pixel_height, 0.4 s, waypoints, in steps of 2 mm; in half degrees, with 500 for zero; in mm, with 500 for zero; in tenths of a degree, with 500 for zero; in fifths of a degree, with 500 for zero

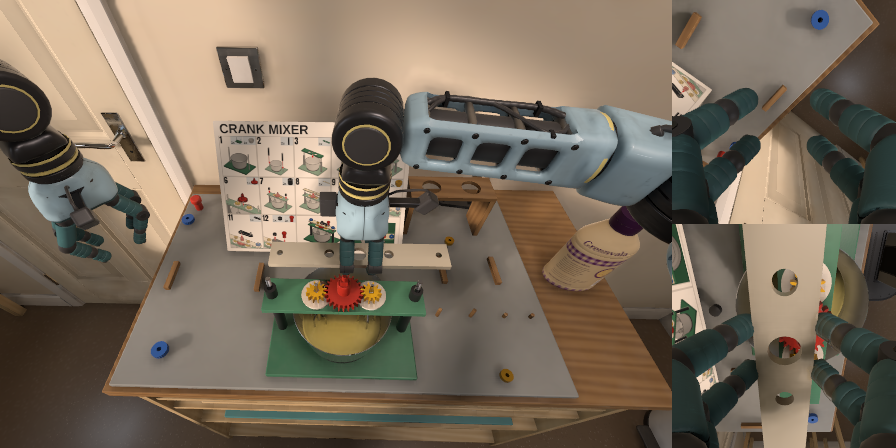R 34 396 273, 1 100 1, -2 1 -100, 34, tips 18 -24 130, 19 26 131, -19 25 131, -19 -25 131. L -327 377 288, 0 100 0, -77 0 -64, 33, tips 19 24 131, 19 -25 131, -19 -25 131, -19 25 131. Base. Head 0 50. Camera 1500, 0 77 64, 100 0 0

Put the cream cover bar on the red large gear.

R343259551499500500486t500519493i500469487m500469487r500530487 L116236561500500500501t500501500i500500500m500500500r500500500 B500500500
